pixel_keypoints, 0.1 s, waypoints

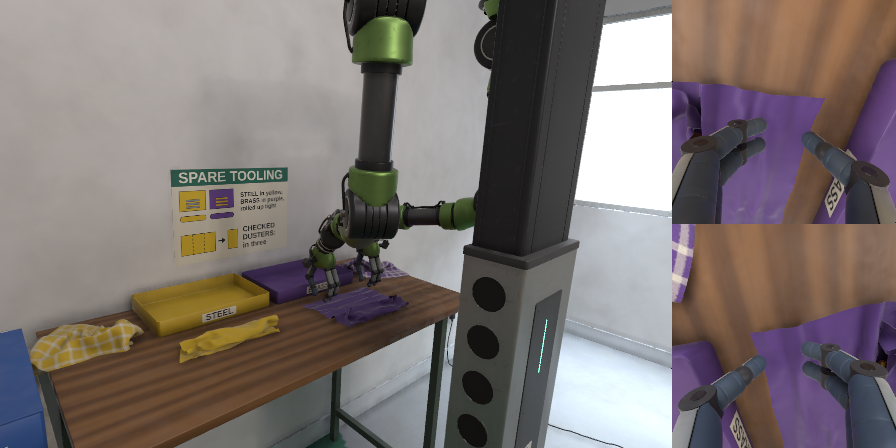R 104 188 1348, -3 98 20, 60 17 -78, 36, tips 0 -27 145, 12 26 146, -12 26 147. L -44 212 1214, -3 98 20, -75 -16 64, 36, tips 0 27 145, 12 -26 146, -12 -26 147. Base. Camera 1344, 4 -98 -21

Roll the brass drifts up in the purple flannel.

R528534496522582494531588501t500501500i500499500m500500500 L484549501476600506490610497t500500500i500500500m500500500 B500500500
